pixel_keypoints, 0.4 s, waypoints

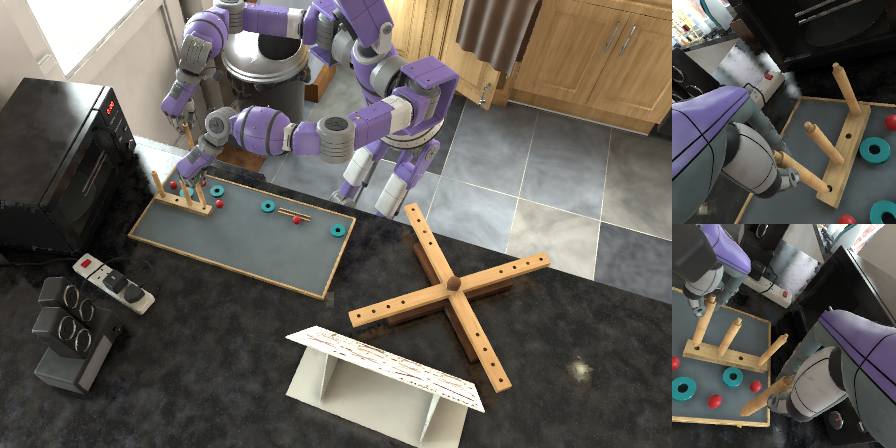R -425 -271 1561, 0 57 82, -65 62 -43, 3, tips 16 34 125, 16 58 126, 7 45 63, -10 43 55. L -385 -113 1524, -1 57 82, 86 -41 30, 2, tips 15 -34 124, 16 -60 125, 6 -44 66, -10 -41 57. Base. Camera 1345, 1 -57 -82

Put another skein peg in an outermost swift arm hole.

R338311492349356491346361493t501511497i502490497r500500500 L368383458379428460373431461t501490497i501509497m500500497r500500499 B500500500
